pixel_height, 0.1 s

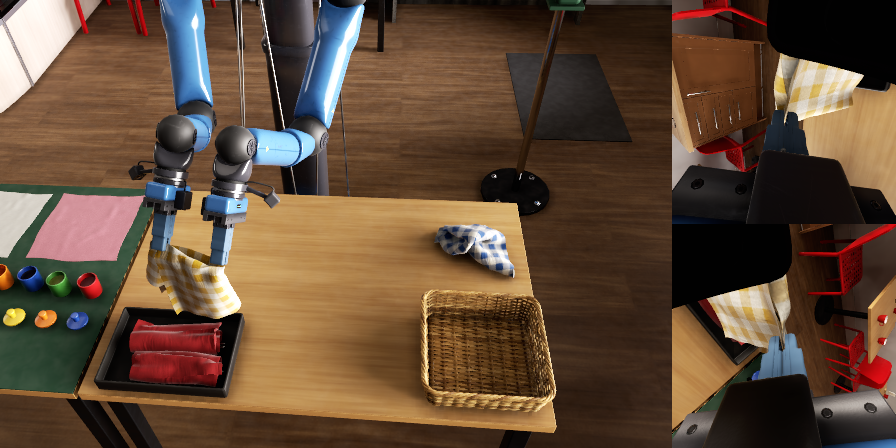R -382 861 793, -20 75 -63, -22 -66 -72, 4. L -258 863 754, -19 75 -63, 22 66 72, 2. Base. Camera 1156, -2 72 70, 100 3 0

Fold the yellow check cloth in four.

R156251299500502500501 L215266297500502500503 B500500500
